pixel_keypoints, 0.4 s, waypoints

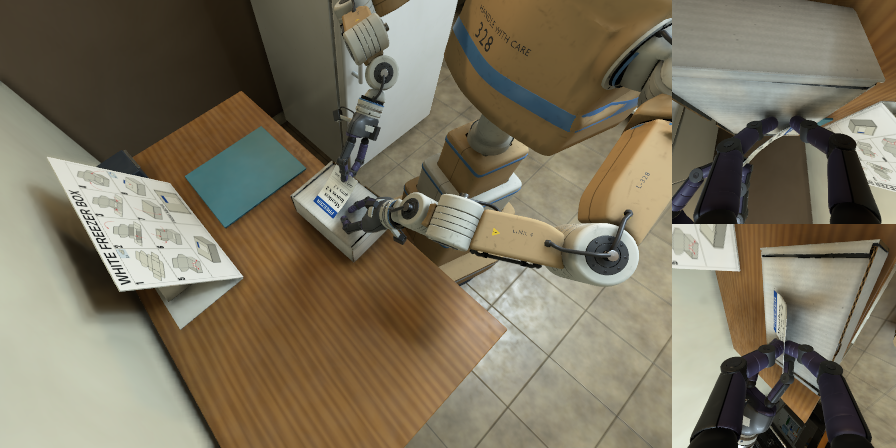R 26 -117 741, -30 87 40, 57 -17 80, 0, tips 0 -6 145, 0 6 146. L 32 -24 747, -53 -3 85, -58 74 -33, 13, tips 0 15 146, 0 -15 147. Base. Camera 1574, -8 -45 -89

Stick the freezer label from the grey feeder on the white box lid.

R524358501503430492510430500t500510495i500485492 L543483483508489488514477484t500500499i500499500 B500500500
